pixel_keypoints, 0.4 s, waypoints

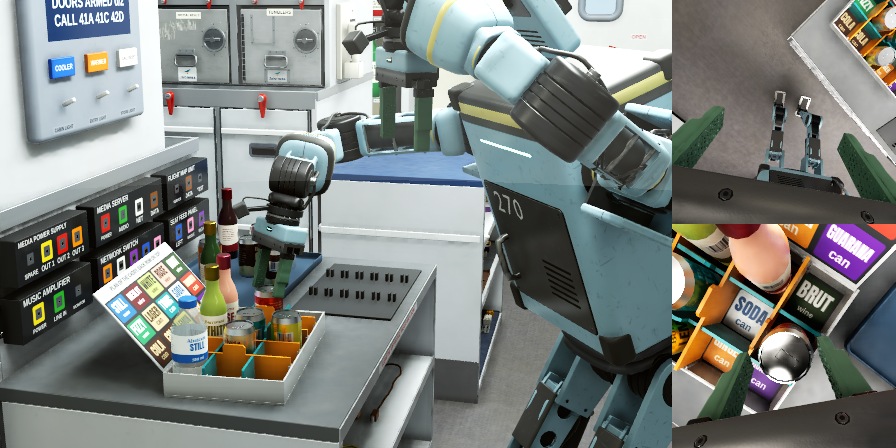R -126 116 1747, -21 97 9, -57 -20 80, 62. L 96 -124 1319, 0 97 25, -33 -23 92, 110. Base. Camera 639, 0 -97 -25

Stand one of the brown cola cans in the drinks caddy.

R447463527444562527424545531 L568239500 B500500500
